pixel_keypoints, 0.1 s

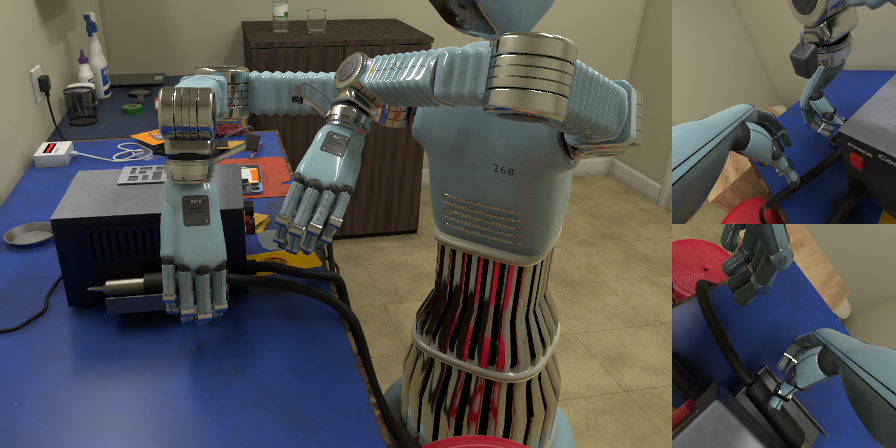R -190 87 889, -27 51 82, 22 86 -46, 54, tips 16 54 128, 24 124 128, 6 124 127, -11 125 122, -28 128 106. L -58 8 897, -26 81 53, 22 -48 85, 48, tips 16 -57 128, 25 -121 127, 6 -121 127, -11 -122 122, -27 -125 106. Camera 535, 1 -90 -44

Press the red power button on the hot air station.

R376529500364553501370627499t500500500i500500500m500500500r500500500l500500500 L480400499466490502452526497t500499500i500500500m500500500r500500500l500501500
